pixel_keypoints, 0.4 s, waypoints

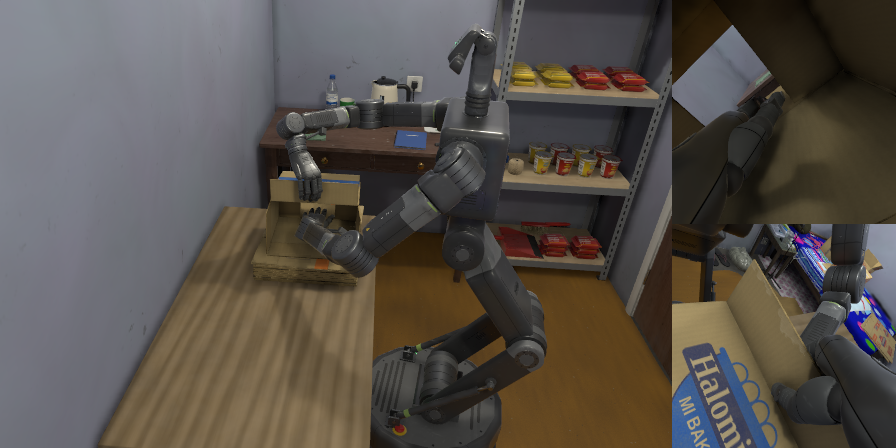R -77 -89 1727, -2 87 50, 51 44 -74, 0, tips 21 53 120, 21 67 124, 7 57 126, -12 54 119, -27 61 109. L -58 45 1908, 1 57 82, -8 82 -57, 30, tips 56 -104 74, 27 -144 97, 4 -154 102, -18 -145 98, -39 -120 89. Base. Camera 1042, 3 -86 -51

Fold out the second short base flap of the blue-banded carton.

R474407502473457502476462502t500529479i500484495m498484493r500500500l500500500 L481494472483527479484512475t500500500m500500499l499498497 B500500500
